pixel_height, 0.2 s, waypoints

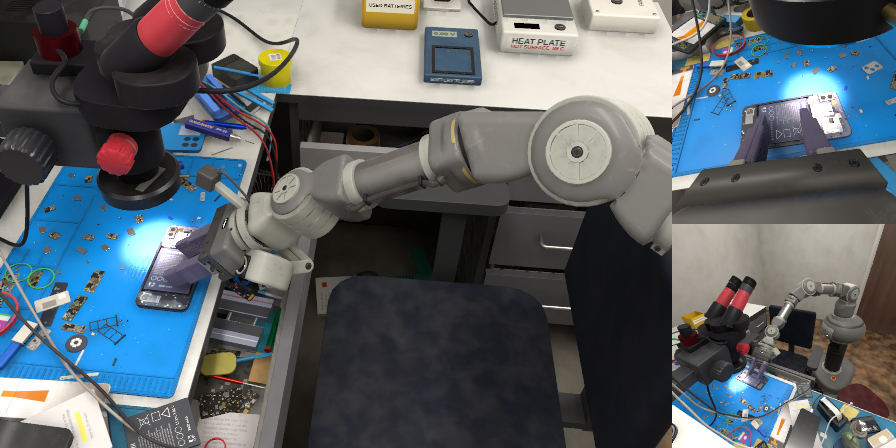R -210 698 623, -79 61 11, 14 -1 99, 44. Camera 727, 0 71 71, 100 0 0

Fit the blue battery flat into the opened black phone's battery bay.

R185256040500499500503
